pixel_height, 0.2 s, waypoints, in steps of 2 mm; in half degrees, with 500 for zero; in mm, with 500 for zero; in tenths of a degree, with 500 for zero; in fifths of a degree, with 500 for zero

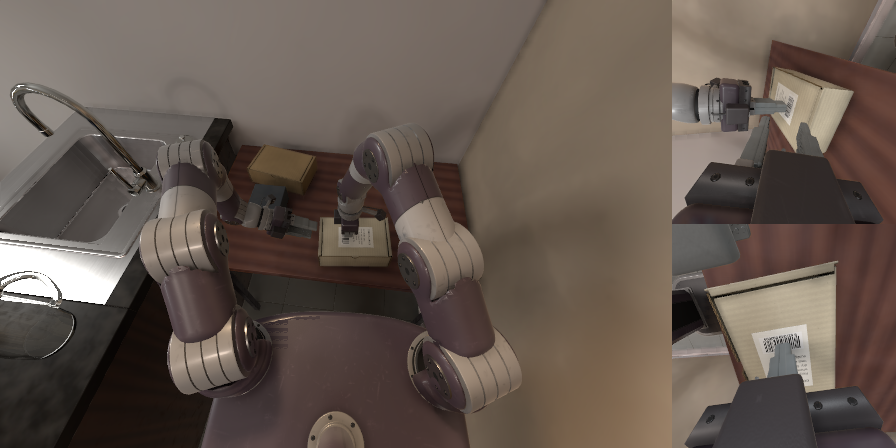R 40 744 438, 0 100 1, 1 -1 100, 0. L -79 697 422, 91 42 -1, -42 91 -1, 40. Base. Head 3 57. Camera 1620, 0 84 54, 100 0 0

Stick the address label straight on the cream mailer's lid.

R342234432500500500500 L309229462500500500500 B500500500 E500500
